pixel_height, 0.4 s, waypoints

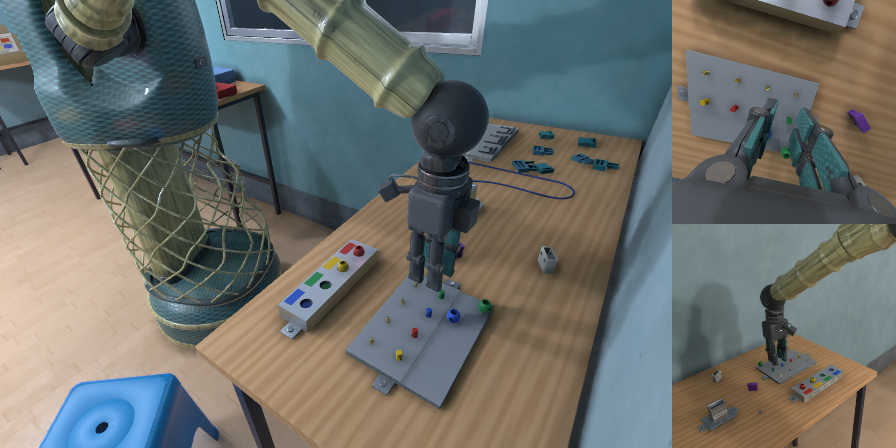R 120 389 430, -1 100 0, 65 0 76, 28. Camera 465, -4 57 82, 100 7 0

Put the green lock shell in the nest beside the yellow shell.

R493286063500495499500
